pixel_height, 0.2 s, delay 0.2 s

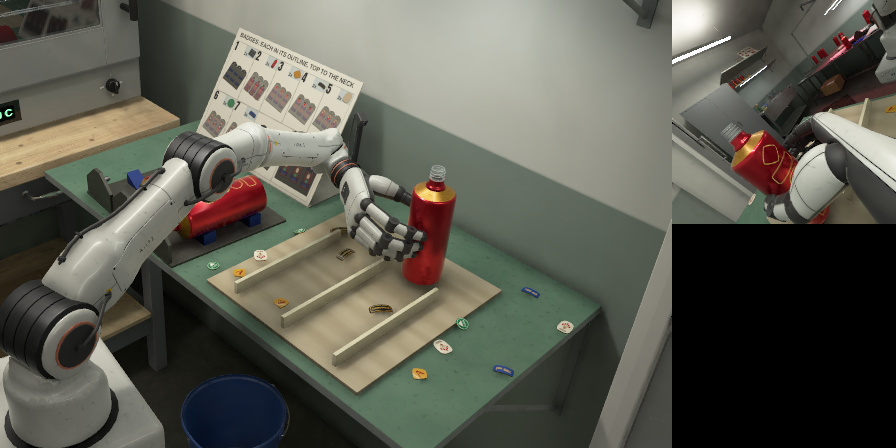R 225 820 1268, 91 21 -35, -36 -1 -93, 76, tips 21 17 177, 29 114 178, 5 114 178, -18 112 173, -39 111 155. Base. Camera 949, 4 55 84, 100 -7 0

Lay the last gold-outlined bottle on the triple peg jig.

R402192197490488536486t502532495i500482498m500489498r500496499l500500500 B500500500
